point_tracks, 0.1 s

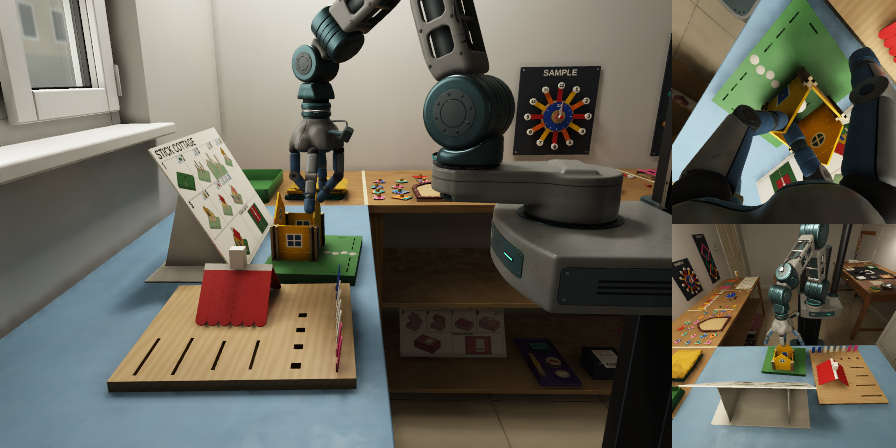R -40 -61 1007, 0 96 29, -99 -3 10, 0, tips 0 -7 156, 98 0 156, 0 9 157, -98 0 156. Base. Camera 382, -1 -96 -29
0: (315.5, 136.1, 0.972)
1: (320.7, 194.0, 1.006)
2: (311.3, 193.7, 1.008)
3: (0.000, -0.007, 0.156)
4: (0.098, 0.000, 0.156)
5: (0.000, 0.009, 0.157)
6: (-0.098, 0.000, 0.156)
base: (0.000, 0.000, 0.000)

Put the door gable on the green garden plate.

0: (315.5, 137.7, 0.973)
1: (320.7, 195.4, 1.007)
2: (311.3, 195.1, 1.009)
3: (0.000, -0.003, 0.154)
5: (0.000, 0.001, 0.153)
6: (-0.097, 0.000, 0.156)
